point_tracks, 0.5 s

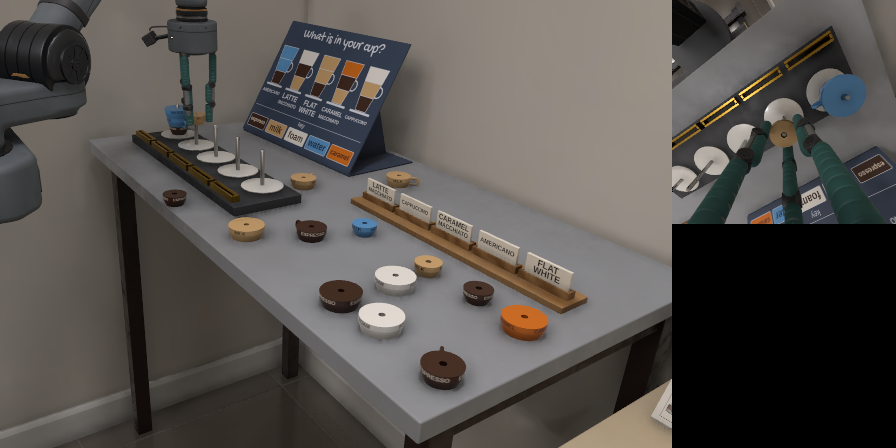R -304 -235 1406, -5 92 40, -71 -31 63, 40. Base. Camera 444, 5 -92 -39
0: (192.6, 58.4, 1.358)
1: (202.9, 117.5, 1.387)
2: (187.1, 111.8, 1.425)
base: (0.000, 0.000, 0.000)

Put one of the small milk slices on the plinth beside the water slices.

0: (193.2, 80.9, 1.376)
1: (202.1, 138.3, 1.408)
2: (188.8, 133.0, 1.441)
